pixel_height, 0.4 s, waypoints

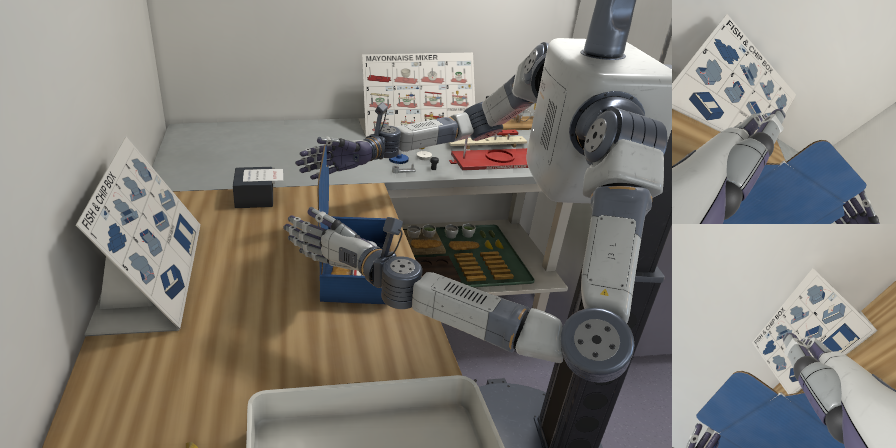R 17 580 1250, -13 0 -99, -99 0 13, 29, tips 55 104 74, 27 143 97, 4 153 102, -18 145 98, -39 120 88. L 14 580 991, -1 0 100, 100 1 1, 29, tips 55 -104 74, 26 -143 97, 4 -153 102, -18 -144 97, -40 -123 85. Base. Camera 797, 1 51 86, 100 -1 0

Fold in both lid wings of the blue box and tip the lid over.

R341166217500502500501t501500500i500500500m500500500r500499501l499502497 L340215217500495500501t501500501i500500500m500500500r500500501l500500500 B500500500
